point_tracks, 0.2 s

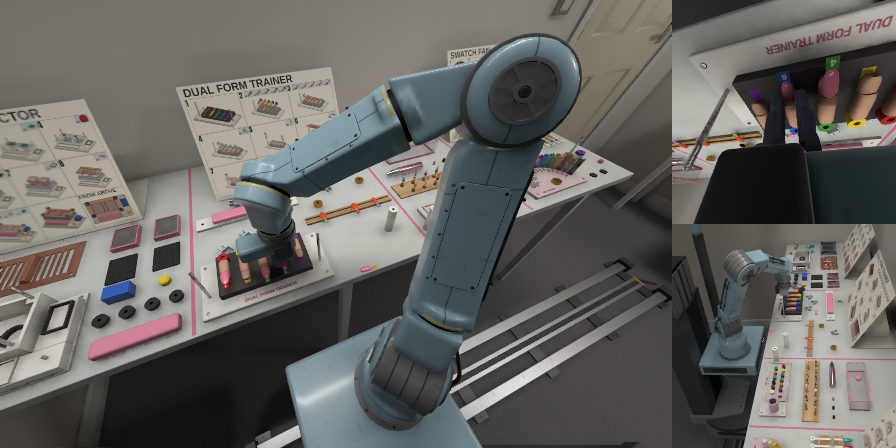R -109 75 530, 0 66 75, -93 28 -25, 11. Base. Camera 502, 0 -66 -75
0: (273.5, 220.7, 0.440)
1: (291.0, 255.8, 0.534)
2: (276.7, 260.5, 0.526)
base: (0.000, 0.000, 0.000)

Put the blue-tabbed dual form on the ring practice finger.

0: (273.9, 222.6, 0.444)
1: (290.8, 257.3, 0.538)
2: (277.7, 261.6, 0.530)
